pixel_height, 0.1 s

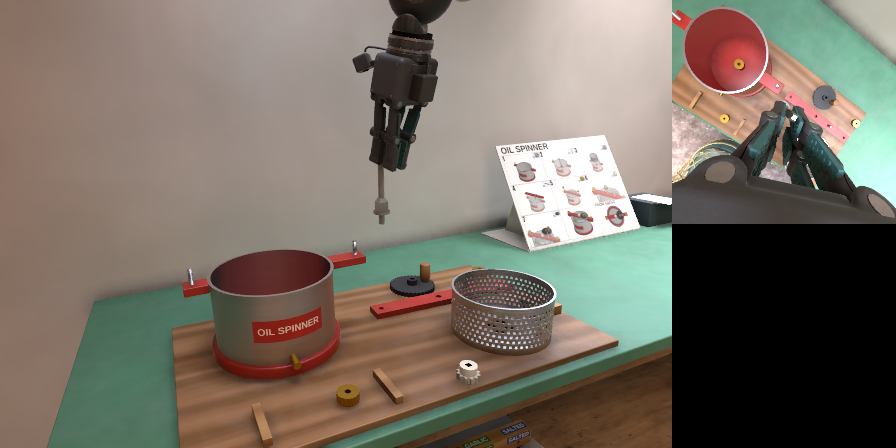R 79 88 685, -17 96 21, 77 0 64, 9. Camera 410, -1 28 96, 100 5 0

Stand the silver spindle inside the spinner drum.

R345157323500490500491
